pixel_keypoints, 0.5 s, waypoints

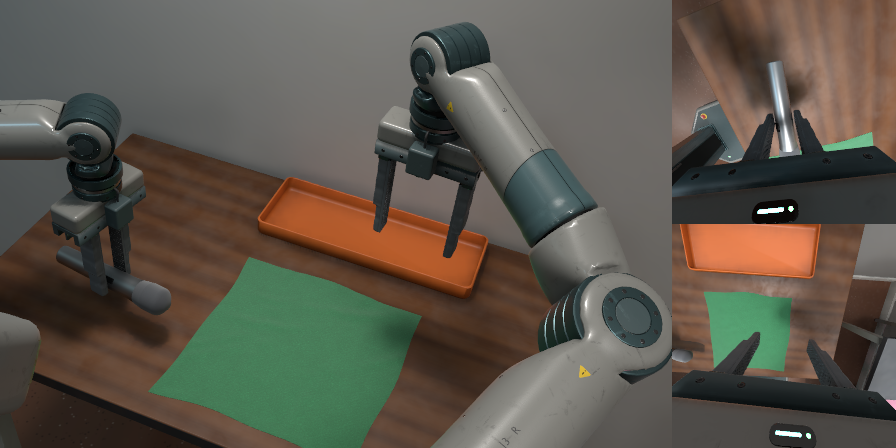R 105 12 1032, -8 75 65, 90 34 -28, 88. L -329 76 1140, -9 75 65, 51 -53 68, 37. Camera 909, 8 -75 -66

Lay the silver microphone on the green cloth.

R614444535590530532609563533 L364513490374605476360606506
